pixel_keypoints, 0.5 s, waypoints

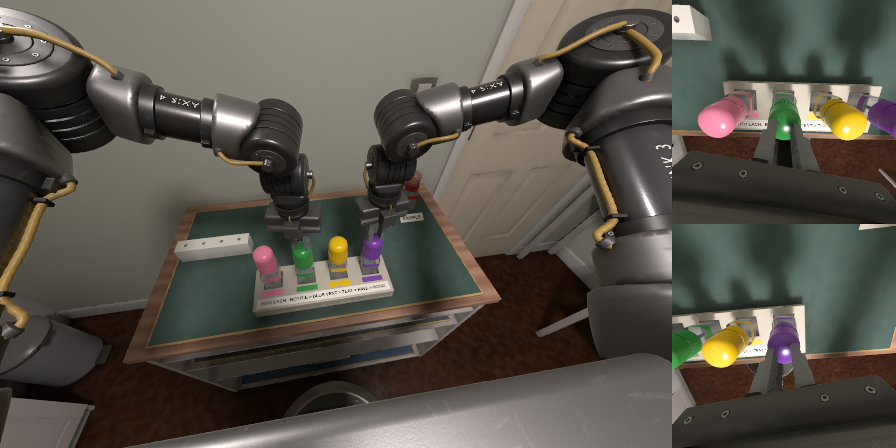R 99 27 567, 0 66 75, 96 -22 20, 20. L -87 49 547, 0 66 75, 100 3 -3, 20. Base. Camera 644, 0 -67 -74

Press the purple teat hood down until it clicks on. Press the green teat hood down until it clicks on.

R544467526528521519546515521 L458482527473533521455531521 B500500500
